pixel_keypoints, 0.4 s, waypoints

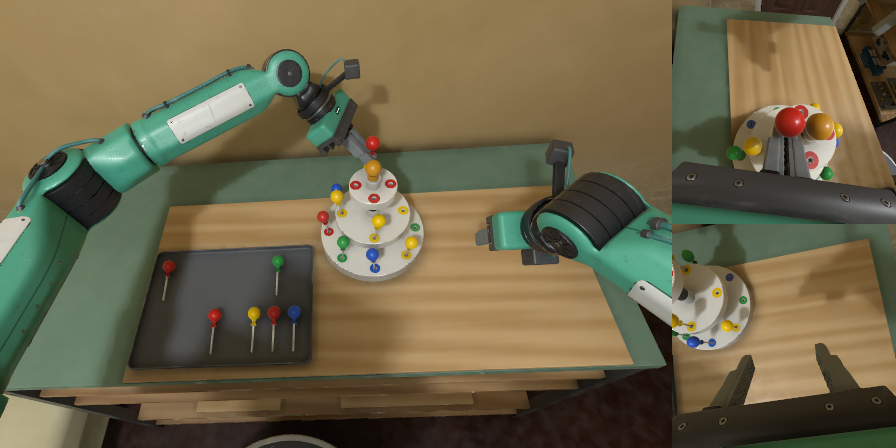R 266 20 591, 5 13 99, 100 -6 -4, 70. L 61 -126 715, 69 57 44, -28 77 -57, 3. Base. Camera 763, -7 -55 -83

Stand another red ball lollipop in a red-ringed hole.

R707504500 L486337511530408513532399508 B500500500
